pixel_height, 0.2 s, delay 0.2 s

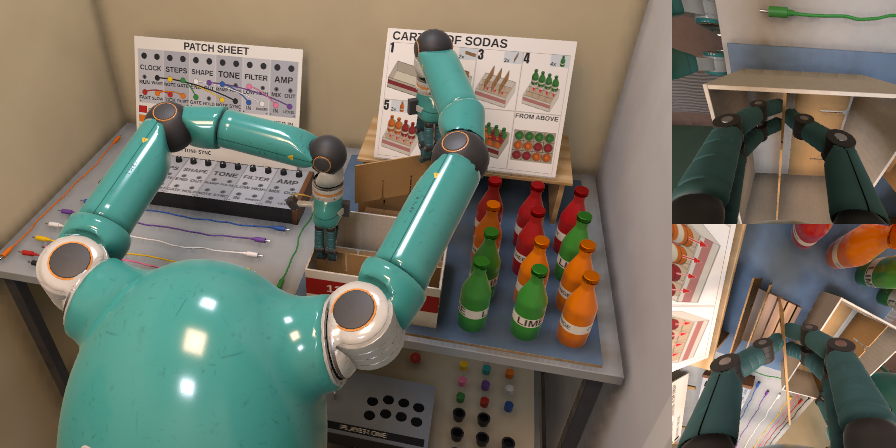R 182 725 1130, 1 100 -5, 25 -5 -97, 0, tips 0 -7 144, 12 6 146, -12 7 146. L -28 843 951, 0 100 0, 23 0 97, 0, tips 0 7 145, 12 -7 146, -12 -7 146. Base. Camera 955, -1 63 78, 100 2 0

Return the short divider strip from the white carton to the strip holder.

R426163201500534500500t500522487i500483491m500483491 L329250113t500479488i500518491m500519490 B500500500
